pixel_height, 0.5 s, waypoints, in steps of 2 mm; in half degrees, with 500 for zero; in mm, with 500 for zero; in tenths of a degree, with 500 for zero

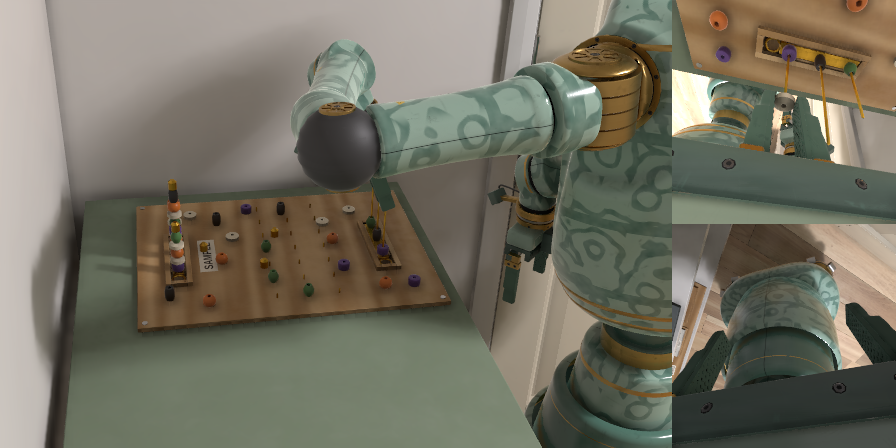R 360 868 1314, 0 100 0, 59 0 81, 110. L 92 632 1168, 34 94 7, -19 0 98, 19. Base. Camera 1583, 2 50 86, 100 -3 0

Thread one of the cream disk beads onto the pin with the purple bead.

R524279358 L382208465500500500481 B500500500
